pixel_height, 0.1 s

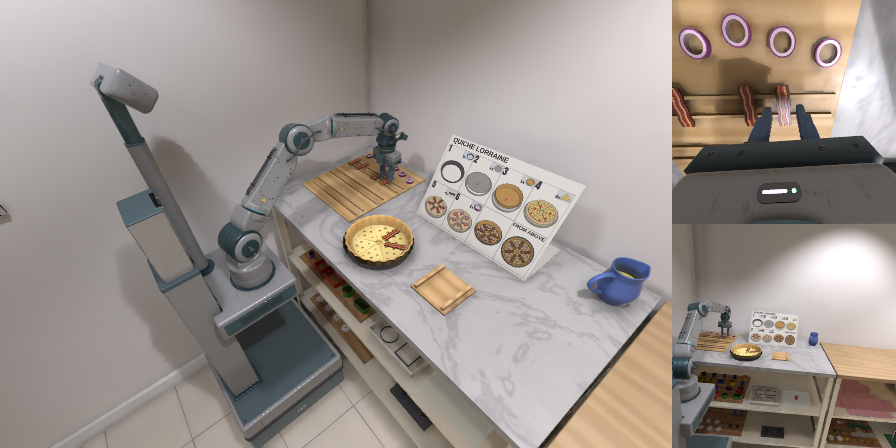R 130 778 1169, 0 100 0, 64 0 -77, 34. Base. Camera 820, -7 65 75, 99 10 0

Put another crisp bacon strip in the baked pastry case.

R386178030 B500500500
